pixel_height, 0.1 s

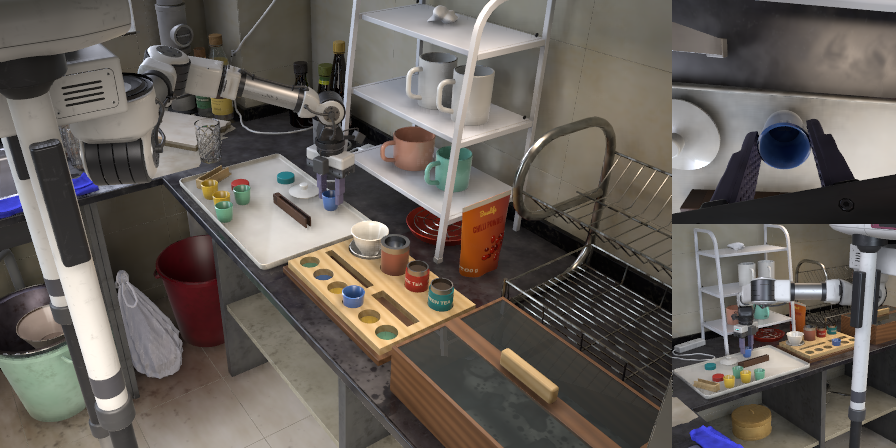R -19 747 1387, 0 100 0, 77 0 -64, 41. Base. Camera 784, 0 51 86, 100 1 0

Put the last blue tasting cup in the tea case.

R330190051500500500490 B500500500
